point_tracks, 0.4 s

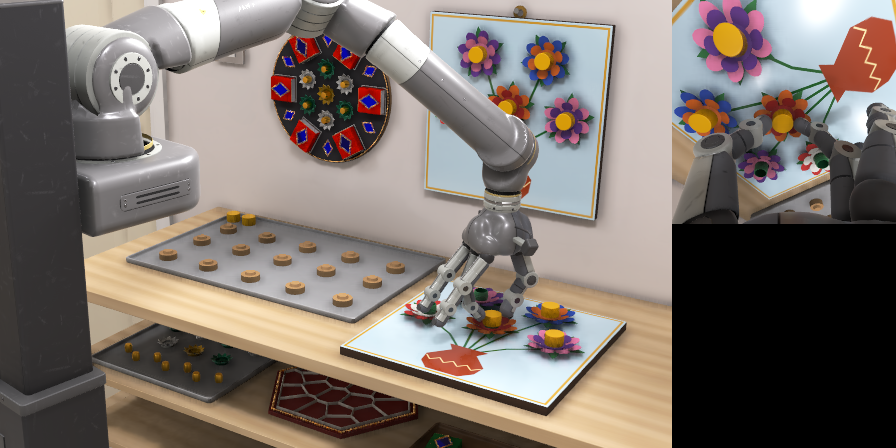R 263 139 1665, -4 95 31, -94 7 -33, 29, tips 0 -29 176, 30 112 167, 0 24 178, -30 112 167. Base. Camera 1527, 1 -95 -32
0: (497.7, 238.4, 1.628)
1: (504.4, 304.5, 1.673)
2: (478.5, 307.3, 1.657)
3: (0.000, -0.029, 0.176)
4: (0.030, 0.112, 0.167)
5: (0.000, 0.024, 0.178)
6: (-0.030, 0.112, 0.167)
base: (0.000, 0.000, 0.000)

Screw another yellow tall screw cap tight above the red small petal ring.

0: (496.6, 237.2, 1.629)
1: (498.5, 300.1, 1.686)
2: (484.6, 310.1, 1.642)
3: (0.000, -0.030, 0.176)
4: (0.030, 0.118, 0.163)
5: (0.000, 0.027, 0.178)
6: (-0.030, 0.118, 0.163)
